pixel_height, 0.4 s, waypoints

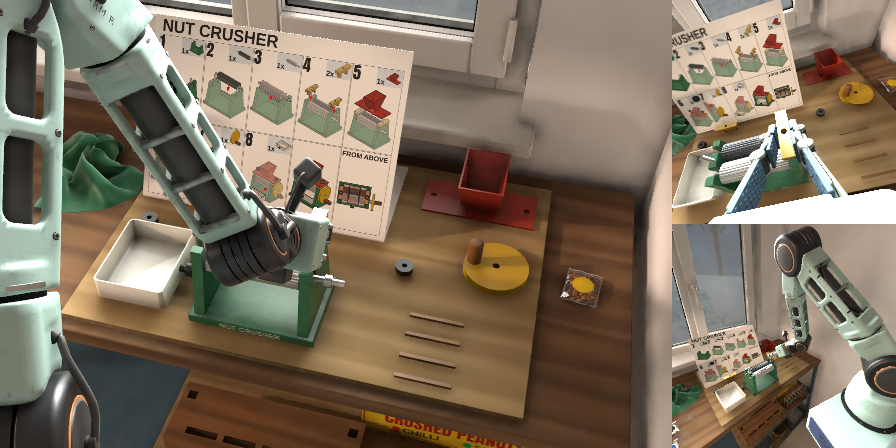R -30 759 770, 20 64 74, 96 1 -27, 19. Base. Camera 948, 0 70 72, 100 0 0

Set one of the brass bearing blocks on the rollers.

R310233180499500501489 B500500500
